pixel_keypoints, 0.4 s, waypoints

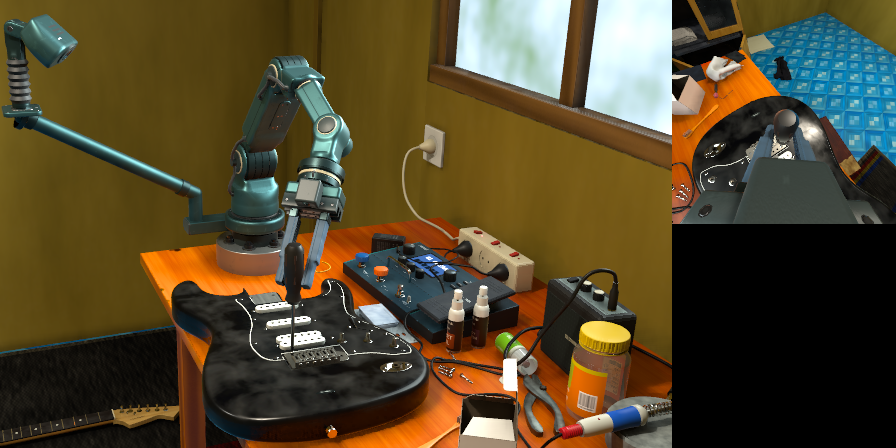R -57 74 1187, -22 90 -37, -96 -12 26, 26. Camera 1359, 3 -94 -34

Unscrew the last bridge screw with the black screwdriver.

R454465504464583510449583498
